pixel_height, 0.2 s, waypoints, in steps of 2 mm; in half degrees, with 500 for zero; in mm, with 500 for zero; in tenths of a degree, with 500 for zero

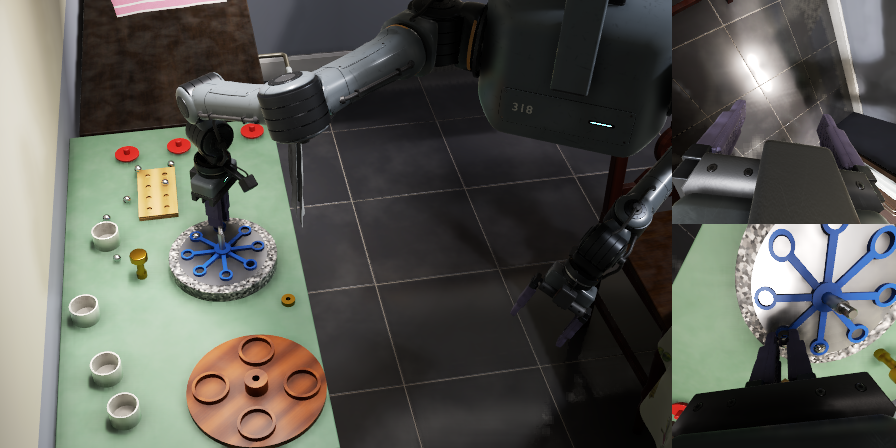R -229 1275 1404, 0 100 0, -43 0 -90, 14. L 396 1404 1242, -45 89 -12, -82 -35 46, 94. Base. Camera 2193, 0 68 74, 100 0 0

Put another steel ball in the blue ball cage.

R218220455500500500510 L538322395499500499500 B500500501
